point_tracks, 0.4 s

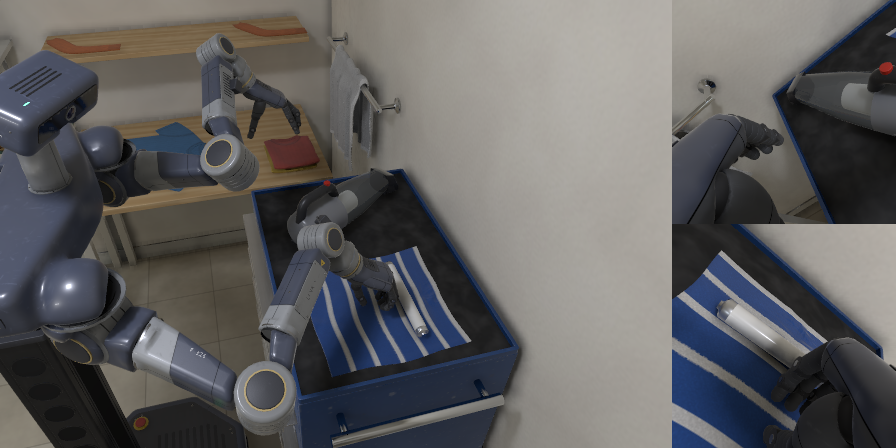R 78 163 1110, 0 77 64, 97 -17 20, 21, tips 14 29 124, 22 65 126, 4 64 126, -13 64 122, -27 67 109. L -158 -235 1290, 0 77 64, -97 15 -19, 96, tips 15 12 123, 21 -106 124, 4 -106 125, -13 -107 122, -28 -104 102. Base. Camera 1826, 0 -77 -64
0: (373.1, 257.8, 1.034)
1: (361.6, 299.3, 1.106)
2: (379.3, 295.7, 1.114)
3: (0.014, 0.029, 0.124)
4: (0.022, 0.065, 0.126)
5: (0.004, 0.064, 0.126)
6: (-0.013, 0.064, 0.122)
7: (-0.027, 0.067, 0.109)
10: (269.1, 86.1, 1.213)
11: (250.0, 133.2, 1.279)
12: (295.3, 127.8, 1.301)
13: (0.015, 0.012, 0.123)
14: (0.021, -0.106, 0.124)
15: (0.004, -0.106, 0.125)
16: (-0.013, -0.107, 0.122)
17: (-0.028, -0.104, 0.102)
base: (0.000, 0.000, 0.000)

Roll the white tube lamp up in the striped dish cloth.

0: (373.4, 247.0, 1.014)
1: (361.4, 290.2, 1.088)
2: (383.4, 285.3, 1.097)
3: (0.015, 0.024, 0.124)
4: (0.021, 0.069, 0.125)
5: (0.004, 0.070, 0.126)
6: (-0.013, 0.070, 0.122)
7: (-0.027, 0.072, 0.109)
10: (269.1, 86.1, 1.213)
11: (249.9, 133.2, 1.279)
12: (295.2, 127.8, 1.301)
